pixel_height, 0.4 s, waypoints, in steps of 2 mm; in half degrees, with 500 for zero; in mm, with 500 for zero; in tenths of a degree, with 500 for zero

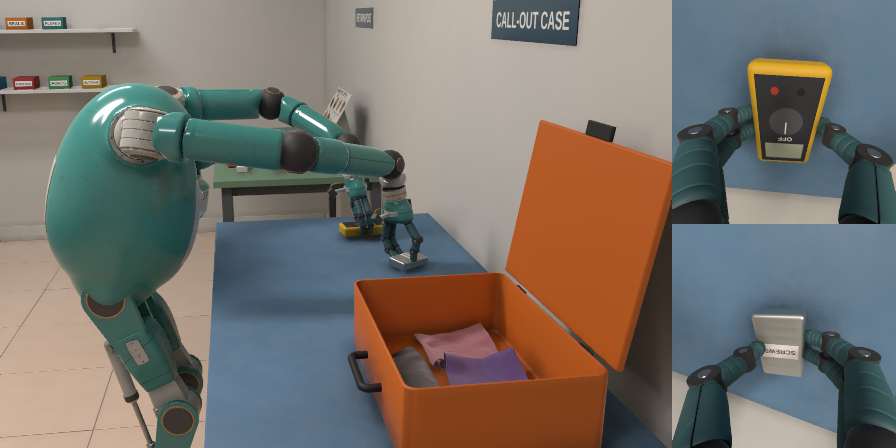R 169 583 1789, 17 98 2, -65 10 75, 41, tips 0 -29 145, 12 29 146, -12 28 146. L 72 584 2066, 17 98 3, -24 2 97, 64, tips 0 43 145, 12 -38 147, -12 -38 147. Base. Camera 1419, 0 27 96, 100 1 0

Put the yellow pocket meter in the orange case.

R404247425500499501485t500519494i500486497m500486497 L362217427500499500486t500478496i500517497m500517497 B500500500
